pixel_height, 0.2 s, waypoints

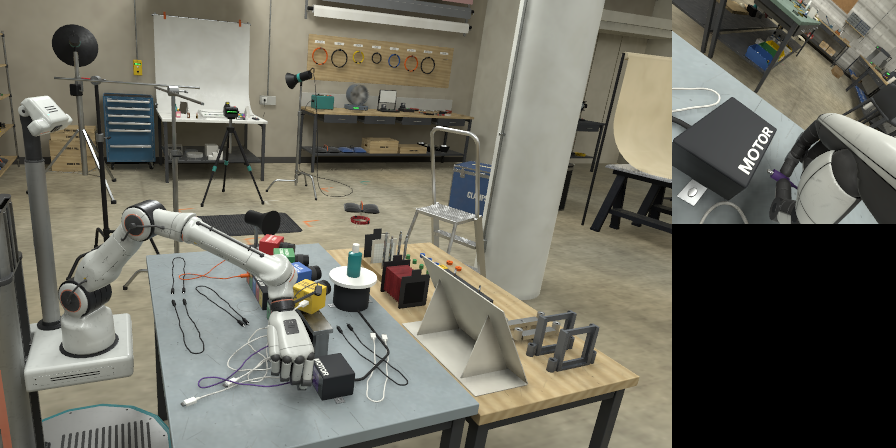R -42 807 1111, -1 100 1, 38 1 -92, 0, tips 24 53 154, 26 78 156, 9 64 89, -14 61 80, -31 60 73. Base. Camera 836, 2 31 95, 100 -8 0

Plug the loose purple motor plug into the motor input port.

R305382027500505497501t504523487i505477485m500500500r500500500l501500500 B500500500
